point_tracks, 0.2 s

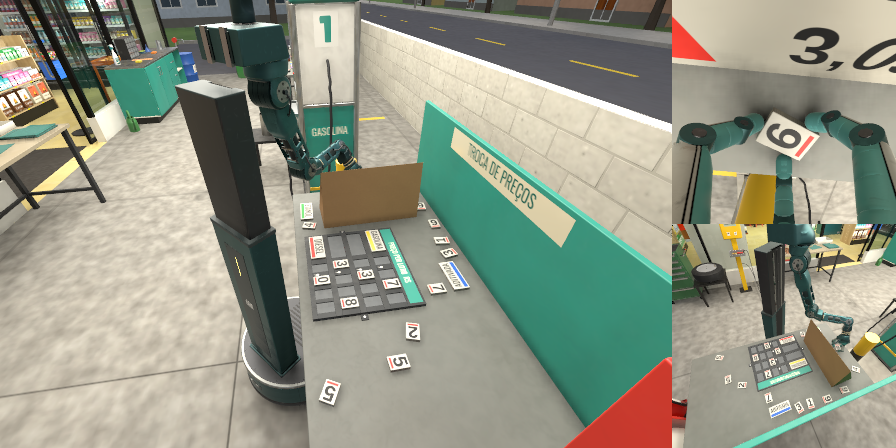R 81 -151 1544, 2 80 60, -97 -14 22, 50, tips 0 -32 152, 29 17 153, -29 17 153. Base. Camera 819, -2 -80 -60
0: (351.5, 170.8, 1.472)
1: (358.2, 193.4, 1.536)
2: (344.4, 191.8, 1.551)
3: (0.000, -0.032, 0.152)
4: (0.029, 0.017, 0.153)
5: (-0.029, 0.017, 0.153)
base: (0.000, 0.000, 0.000)

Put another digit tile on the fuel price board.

0: (351.5, 170.8, 1.472)
1: (356.2, 193.1, 1.538)
2: (346.5, 192.0, 1.549)
3: (0.000, -0.028, 0.152)
4: (0.023, 0.013, 0.153)
5: (-0.024, 0.014, 0.153)
